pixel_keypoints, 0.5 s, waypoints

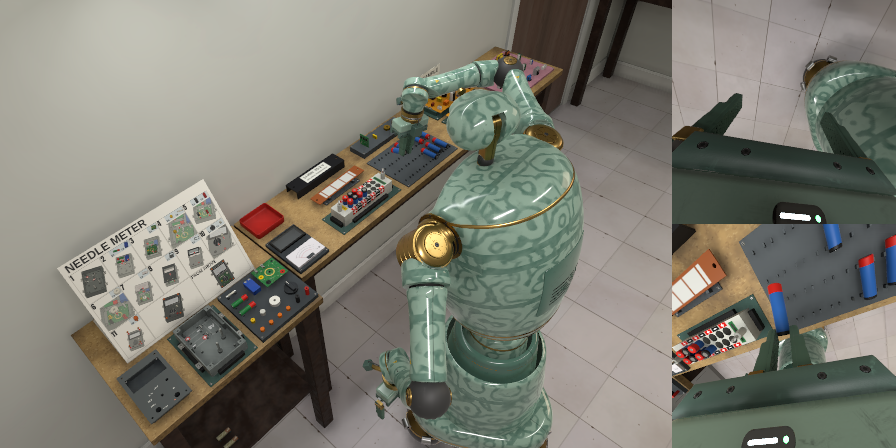R 223 -238 1707, -6 73 68, 84 -33 43, 17. L 172 519 1557, 7 70 71, 70 -54 46, 110. Base. Camera 1983, -7 -70 -71

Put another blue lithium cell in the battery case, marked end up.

R543329495540387467548386462 B500500500
